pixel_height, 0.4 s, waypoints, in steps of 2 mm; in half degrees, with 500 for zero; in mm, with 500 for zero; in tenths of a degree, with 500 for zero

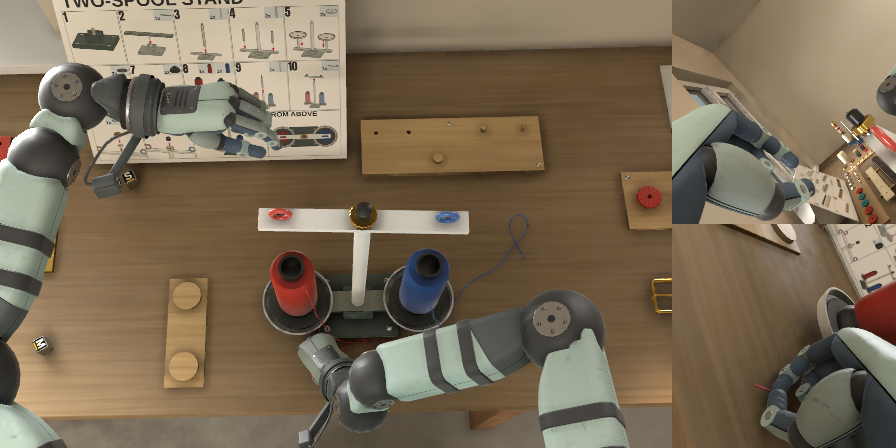R -40 1170 198, 0 100 0, -52 0 85, 0, tips 14 34 91, 16 42 92, 5 36 59, -8 34 52. L -83 746 364, 71 69 -12, -70 72 -2, 6, tips 13 -26 104, 13 -52 105, 5 -37 63, -8 -34 56. Base. Camera 1935, -1 94 35, 100 1 0

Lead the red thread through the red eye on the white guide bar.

R303372381501535500501t501502499i500497498m500500500r500500500 L265145594500500500501t500500501i499499501m500501500r500500499 B500500500
